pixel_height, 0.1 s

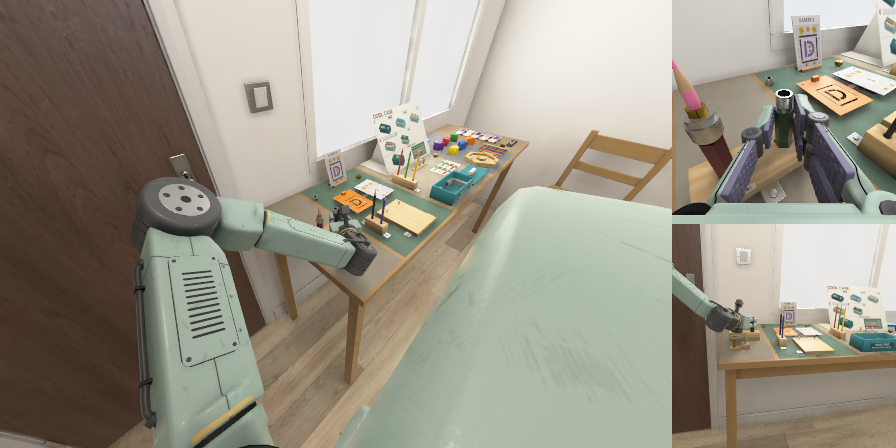R 2 465 607, -21 24 95, 98 0 21, 20. Base. Camera 551, 0 63 77, 100 0 0

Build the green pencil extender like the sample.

R336215088500500500515 B500500500
